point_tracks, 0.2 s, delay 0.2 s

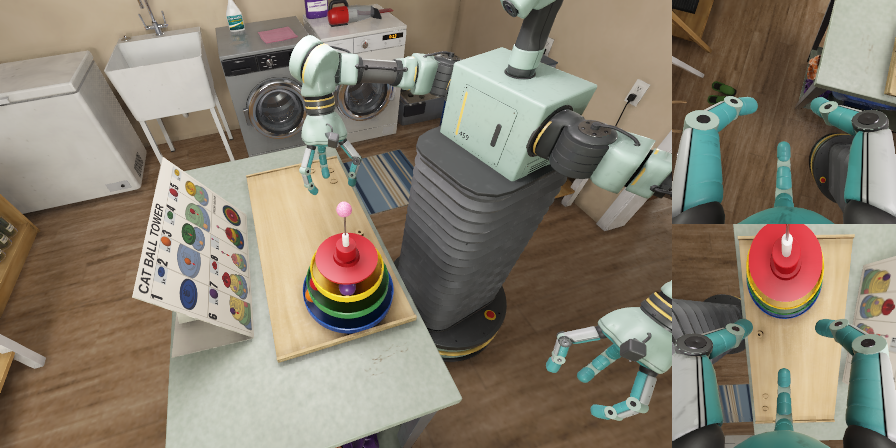R -12 -98 736, 12 85 51, -95 -4 30, 80, tips 0 -48 147, 41 24 147, -41 24 147. L 392 254 527, -44 79 43, -81 -55 17, 69, tips 0 43 146, 37 -21 146, -37 -21 146. Camera 759, -5 -67 -74
0: (322.1, 125.6, 0.675)
1: (351.1, 179.4, 0.721)
2: (308.8, 179.2, 0.751)
3: (0.000, -0.048, 0.147)
4: (0.041, 0.024, 0.147)
5: (-0.041, 0.024, 0.147)
10: (642.4, 333.3, 0.475)
11: (553.2, 363.7, 0.535)
12: (605.6, 399.1, 0.519)
13: (0.000, 0.043, 0.146)
14: (0.037, -0.021, 0.146)
15: (-0.037, -0.021, 0.146)

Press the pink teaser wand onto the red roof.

done
